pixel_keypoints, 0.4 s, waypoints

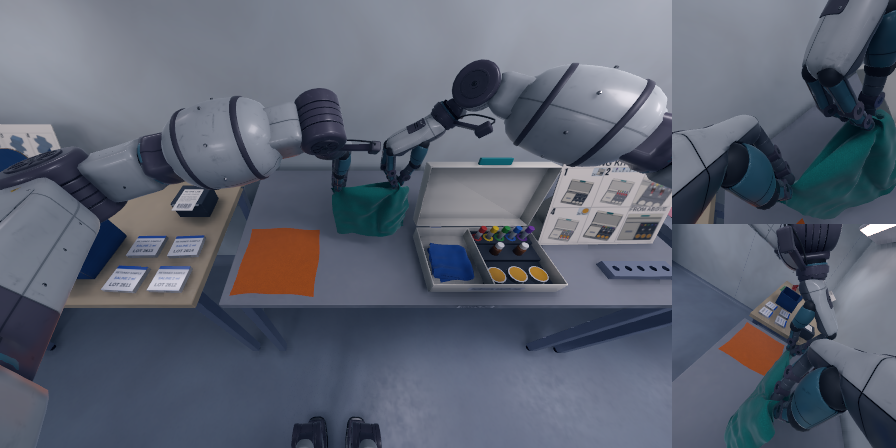R 168 -123 614, 0 64 77, -100 -6 5, 0, tips 23 51 153, 36 65 155, 6 61 155. L 11 -116 628, 1 64 77, -14 76 -63, 0, tips 18 -48 154, 29 -61 154, 6 -61 155. Base. Head 0 50. Camera 671, 0 -64 -77

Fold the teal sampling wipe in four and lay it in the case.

R571381515565440512555440513t501529487i493481491m501491495 L503389511501449505503440513t507468487i499520491m500511495 B500500500 E500500
